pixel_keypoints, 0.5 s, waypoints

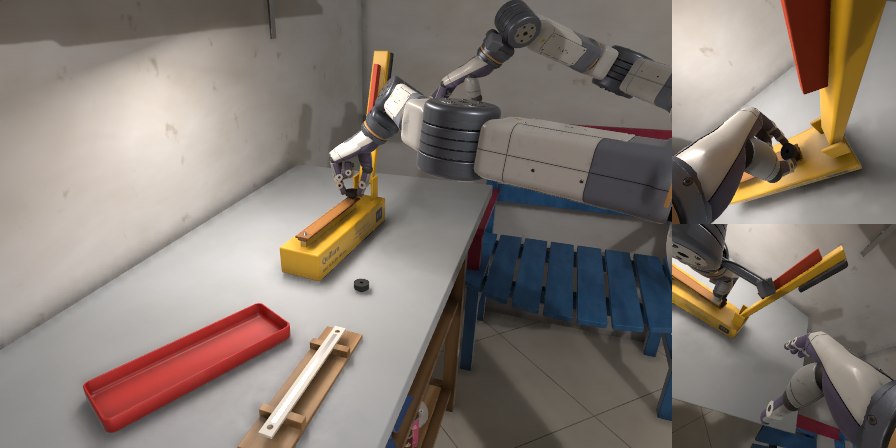R 267 -231 1097, 3 91 41, -87 -18 47, 96, tips 15 -12 123, 21 106 124, 4 106 125, -13 107 122, -28 104 102. L 32 -74 1064, 3 91 42, 94 12 -32, 12, tips 15 -27 125, 15 -63 125, 7 -45 63, -10 -43 56, -22 -42 51. Base. Camera 475, -3 -91 -41

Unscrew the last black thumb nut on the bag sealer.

R622259501 L513364502523448497507444508t500507500i500491500m500501502r500501501l500501502 B500500500
